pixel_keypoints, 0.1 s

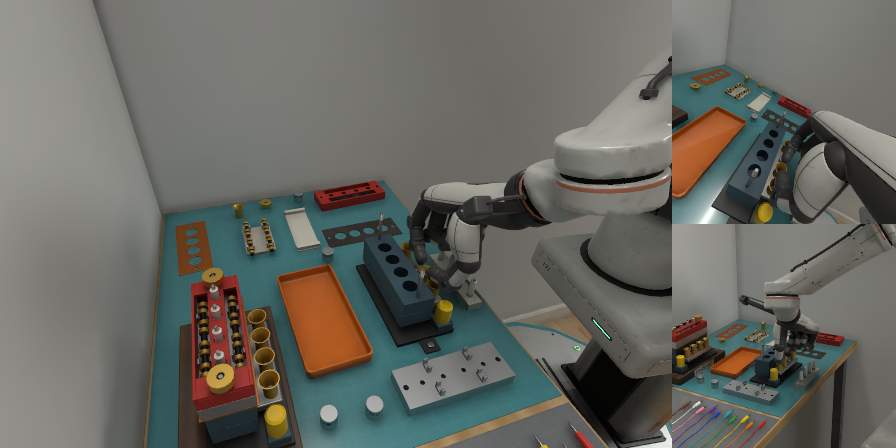R 140 71 584, -19 79 58, -30 -61 73, 7, tips 24 46 155, 26 84 157, 9 64 89, -14 61 79, -31 59 72. Base. Camera 462, 1 -81 -59

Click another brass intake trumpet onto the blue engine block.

R618472500594578497584556503t500497500i500501500m500499500r500500500l501500500 B500500500
